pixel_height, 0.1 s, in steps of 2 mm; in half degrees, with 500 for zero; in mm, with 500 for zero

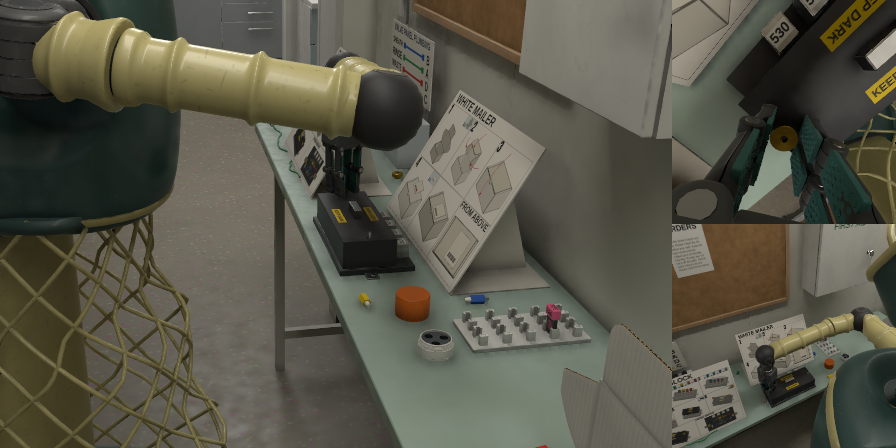R 27 593 1649, 0 100 0, -76 0 -65, 27. Camera 1532, 1 38 92, 100 -2 0

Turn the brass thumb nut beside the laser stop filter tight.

R342183470500500500507
